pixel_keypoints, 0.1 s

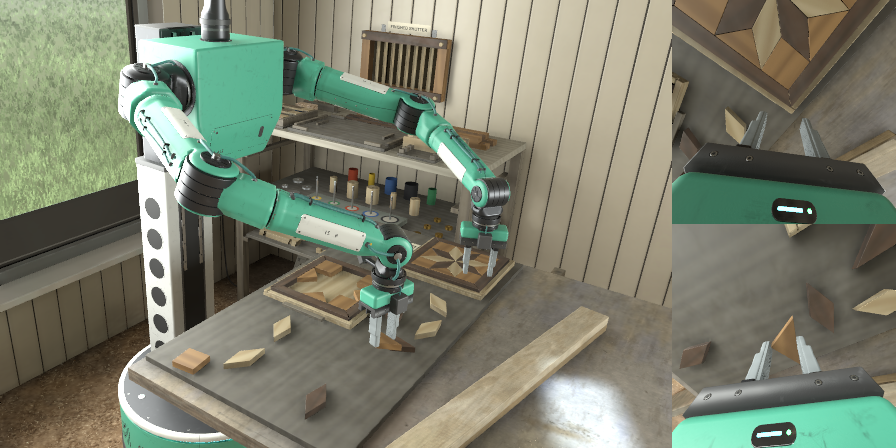R 98 234 1275, -5 92 38, 76 -21 61, 37. L 360 116 1554, -6 92 39, 99 10 -10, 50. Base. Camera 1511, 5 -92 -39

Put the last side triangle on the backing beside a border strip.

R545570535533648536549637533 L647502500 B500500500
